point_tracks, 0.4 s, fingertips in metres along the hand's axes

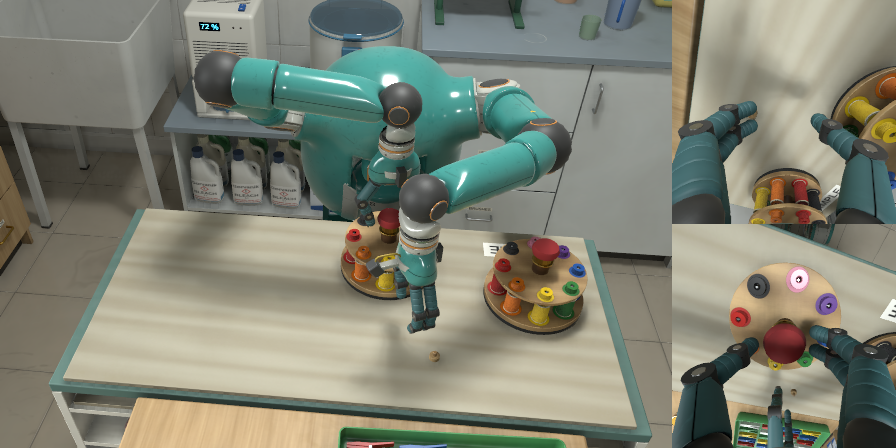R 99 -14 1212, -1 76 65, 97 -14 19, 56, tips 0 -37 145, 12 36 146, -12 36 146. L 125 140 1109, -1 76 65, -30 -63 72, 60, tips 0 39 145, 12 -38 146, -12 -38 146. Base. Camera 920, 1 -76 -65
0: (393.8, 162.1, 1.133)
1: (369.2, 218.3, 1.205)
2: (408.6, 212.5, 1.219)
3 thumb: (0.000, -0.037, 0.145)
4 index: (0.012, 0.036, 0.146)
5 middle: (-0.012, 0.036, 0.146)
10: (415.6, 254.7, 1.030)
11: (400.4, 289.8, 1.137)
12: (418.2, 323.7, 1.080)
13 thumb: (0.000, 0.039, 0.145)
14 index: (0.012, -0.038, 0.146)
15 middle: (-0.012, -0.038, 0.146)
base: (0.000, 0.000, 0.000)

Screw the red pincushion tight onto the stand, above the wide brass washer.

0: (394.1, 162.5, 1.132)
1: (381.1, 227.9, 1.185)
2: (397.6, 204.3, 1.236)
5 middle: (-0.012, 0.037, 0.146)
10: (415.7, 254.7, 1.030)
11: (400.4, 289.7, 1.138)
12: (418.3, 323.9, 1.080)
15 middle: (-0.012, -0.038, 0.147)
